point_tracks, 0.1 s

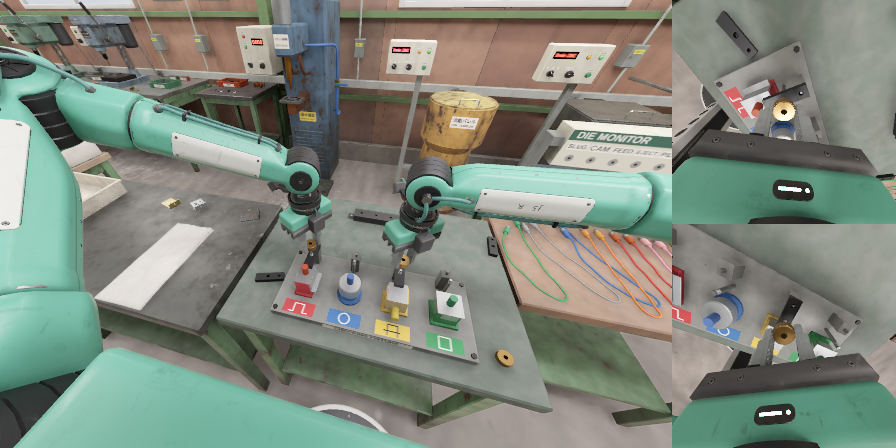R 157 83 521, 0 73 69, 93 -26 27, 30. L -65 50 567, 0 73 68, 73 -47 50, 30. Base. Camera 558, 0 -73 -69
0: (414.7, 220.9, 0.439)
1: (393.1, 262.0, 0.514)
2: (411.3, 255.5, 0.528)
10: (304.8, 205.6, 0.485)
11: (316.9, 237.7, 0.580)
12: (301.4, 248.0, 0.554)
base: (0.000, 0.000, 0.000)

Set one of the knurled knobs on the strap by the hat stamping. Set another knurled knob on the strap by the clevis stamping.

0: (414.6, 223.6, 0.443)
1: (398.5, 261.9, 0.523)
2: (405.9, 259.3, 0.528)
10: (304.6, 205.5, 0.485)
11: (315.4, 238.6, 0.577)
12: (302.8, 246.9, 0.557)
